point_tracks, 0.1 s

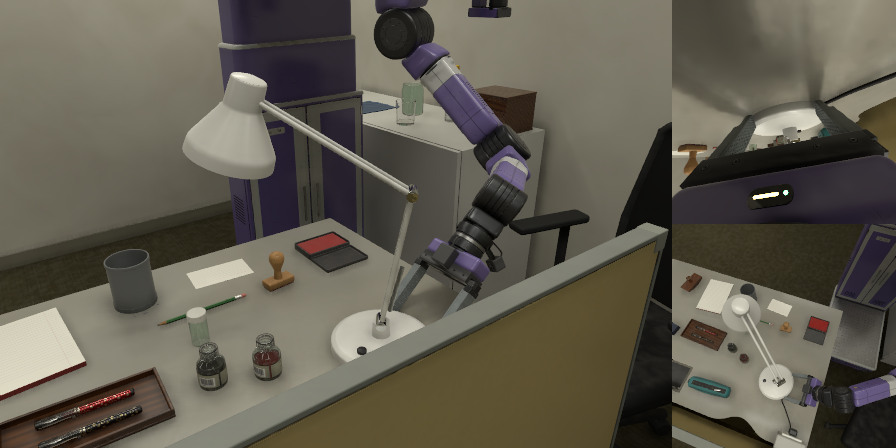R 140 167 915, -59 80 -9, 55 32 -77, 102. Camera 553, -3 -91 -41
0: (453.7, 262.9, 0.926)
1: (392.7, 303.1, 0.962)
2: (439.2, 335.1, 0.868)

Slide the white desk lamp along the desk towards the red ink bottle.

0: (440.3, 268.6, 0.915)
1: (378.7, 306.1, 0.958)
2: (419.1, 340.6, 0.862)
